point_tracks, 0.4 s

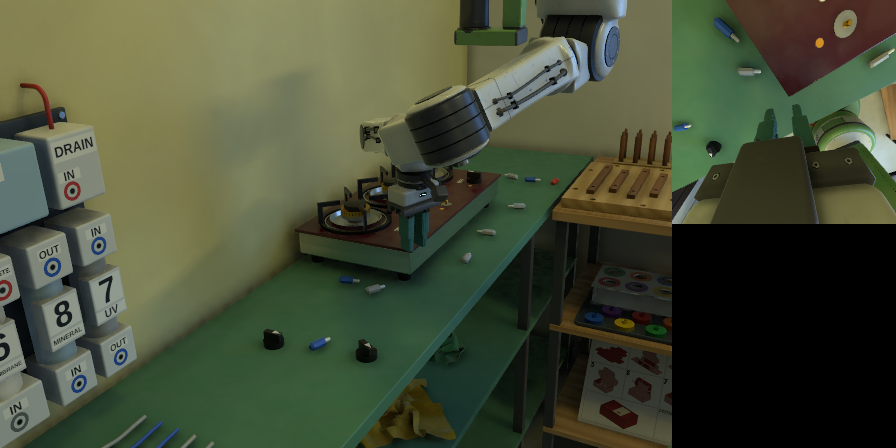R 154 35 1376, 4 92 40, 80 -27 54, 25. Base. Camera 658, -6 -93 -37
0: (413.0, 184.0, 1.328)
1: (404.2, 243.8, 1.364)
2: (420.8, 237.5, 1.388)
base: (0.000, 0.000, 0.000)

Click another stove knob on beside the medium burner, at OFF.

0: (391.0, 211.3, 1.238)
1: (382.3, 274.8, 1.272)
2: (402.1, 268.5, 1.293)
